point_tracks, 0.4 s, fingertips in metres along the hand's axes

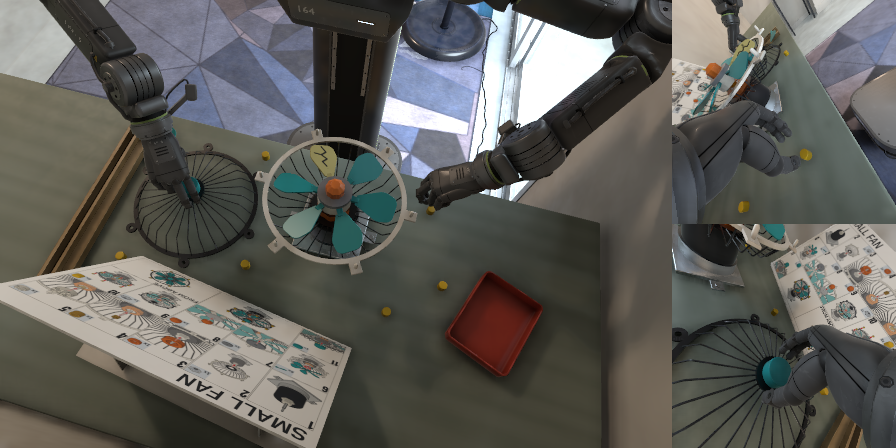R -274 -71 760, -4 42 90, 37 85 -38, 55, tips 13 5 105, 21 73 106, 5 73 105, -8 34 52, -18 33 47. L 192 -50 776, -4 43 90, 100 4 3, 27, tips 13 -19 104, 20 -59 105, 6 -59 105, -9 -34 56, -18 -33 50. Base. Camera 732, 4 -42 -90
0: (165.3, 146.5, 0.651)
1: (182.5, 168.6, 0.774)
2: (191.8, 201.7, 0.745)
3 thumb: (0.013, 0.005, 0.105)
4 index: (0.021, 0.073, 0.106)
5 middle: (0.005, 0.073, 0.105)
6 ring: (-0.008, 0.034, 0.052)
7 little: (-0.018, 0.033, 0.047)
10: (456.1, 160.8, 0.667)
11: (449.1, 197.2, 0.776)
12: (424.2, 196.2, 0.775)
13 thumb: (0.013, -0.019, 0.104)
14 index: (0.020, -0.059, 0.105)
15 middle: (0.006, -0.059, 0.105)
16 ring: (-0.009, -0.034, 0.056)
17 little: (-0.018, -0.033, 0.050)
base: (0.000, 0.000, 0.000)

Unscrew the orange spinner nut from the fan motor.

0: (163.9, 143.7, 0.644)
1: (181.5, 166.6, 0.767)
2: (190.9, 199.8, 0.739)
3 thumb: (0.012, 0.005, 0.104)
4 index: (0.020, 0.073, 0.106)
5 middle: (0.005, 0.074, 0.105)
6 ring: (-0.008, 0.034, 0.056)
7 little: (-0.018, 0.033, 0.048)
10: (458.1, 156.4, 0.655)
11: (454.8, 194.1, 0.764)
12: (421.4, 192.8, 0.763)
13 thumb: (0.013, -0.010, 0.104)
14 index: (0.020, -0.068, 0.105)
15 middle: (0.006, -0.068, 0.105)
16 ring: (-0.009, -0.034, 0.055)
17 little: (-0.018, -0.032, 0.050)
